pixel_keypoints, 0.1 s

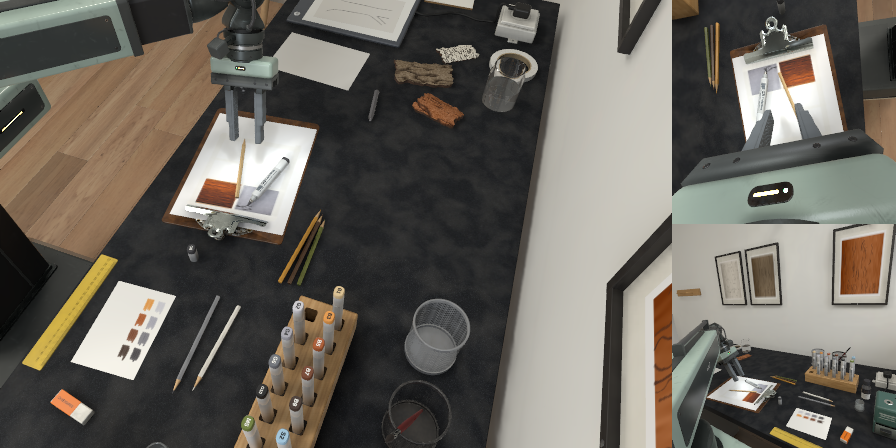R -169 -169 984, -6 86 51, -98 -14 12, 38. Camera 1534, 3 -58 -81

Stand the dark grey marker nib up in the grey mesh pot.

R411291487428384499400377502
